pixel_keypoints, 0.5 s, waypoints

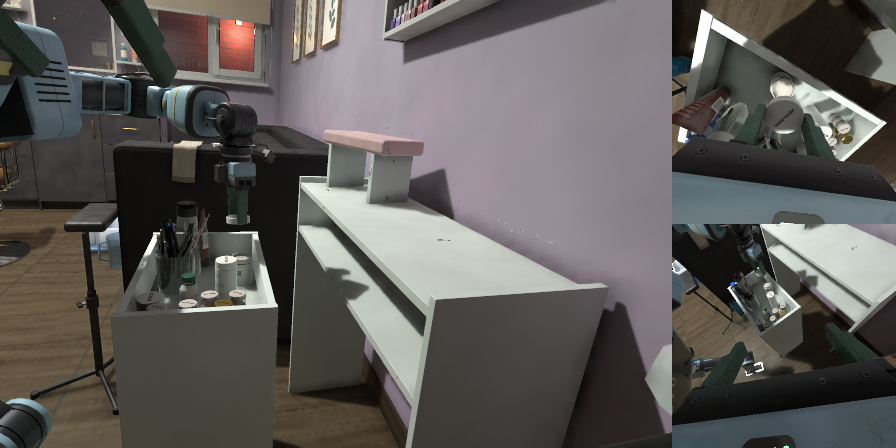R -197 -131 320, 9 44 90, 98 13 -16, 110. L -221 -18 886, -3 98 21, 53 20 -83, 50. Camera 1010, 8 -96 -28

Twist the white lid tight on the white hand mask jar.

R129081501 L402452531409534532400525521
